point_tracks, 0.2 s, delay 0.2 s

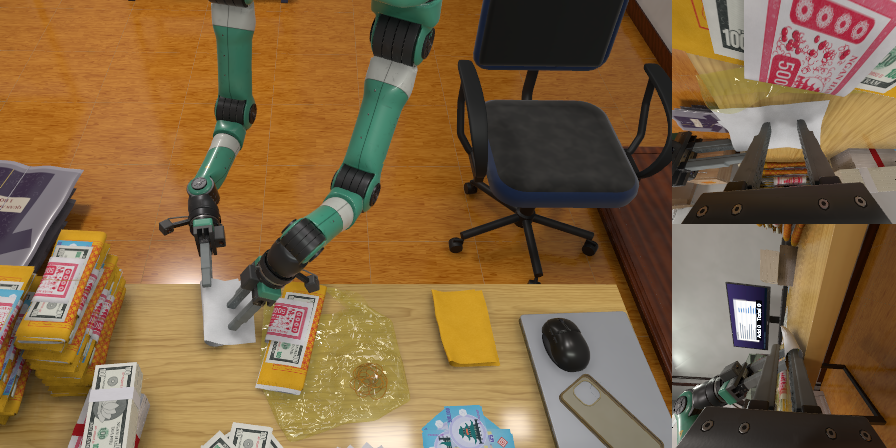R -255 120 1168, 17 78 -61, -3 62 78, 13. L -197 173 1135, -58 60 56, 17 75 -64, 38. Base. Camera 998, 2 -65 -76
0: (204.3, 235.7, 1.241)
1: (205.3, 278.8, 1.156)
2: (207.5, 287.8, 1.181)
10: (264.8, 279.1, 1.068)
11: (233.9, 325.9, 1.116)
12: (232.2, 300.4, 1.153)
base: (0.000, 0.000, 0.000)

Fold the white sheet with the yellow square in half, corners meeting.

0: (204.3, 218.1, 1.273)
1: (205.2, 258.8, 1.187)
2: (207.4, 267.9, 1.213)
10: (265.2, 279.6, 1.071)
11: (234.8, 326.4, 1.120)
12: (233.0, 301.1, 1.156)
